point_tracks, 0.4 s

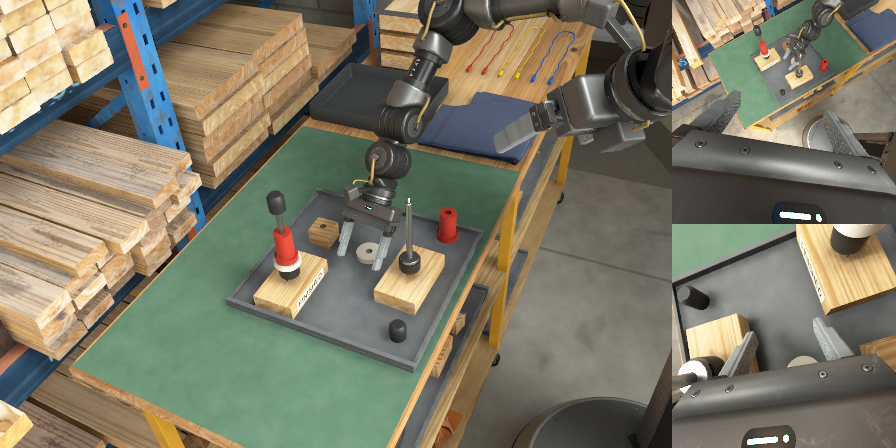R 48 69 1320, -28 95 16, -82 -32 47, 76. L 240 -99 724, -35 22 91, 91 -13 38, 110. Camera 982, -9 -75 -66
0: (374.8, 201.0, 1.301)
1: (378.0, 264.3, 1.298)
2: (339.2, 248.3, 1.343)
10: (627.6, 92.9, 0.615)
11: (590.0, 131.7, 0.749)
12: (499.8, 140.4, 0.699)

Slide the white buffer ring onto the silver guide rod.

0: (386.2, 197.9, 1.304)
1: (375.9, 260.2, 1.306)
2: (347.2, 236.8, 1.367)
10: (627.8, 92.7, 0.615)
11: (589.9, 131.5, 0.749)
12: (499.9, 140.4, 0.699)
